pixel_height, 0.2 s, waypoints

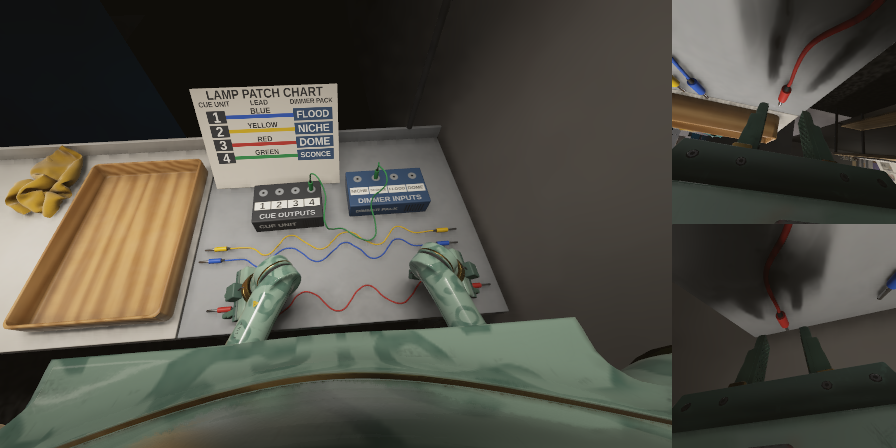R 345 627 201, 71 70 6, -8 0 100, 39. L -261 625 143, -70 71 -8, 12 0 -99, 39. Base. Head -4 59. Camera 676, 0 86 51, 100 0 0

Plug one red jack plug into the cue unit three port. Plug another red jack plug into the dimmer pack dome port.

R471282039500499500489 L226305041500501500489
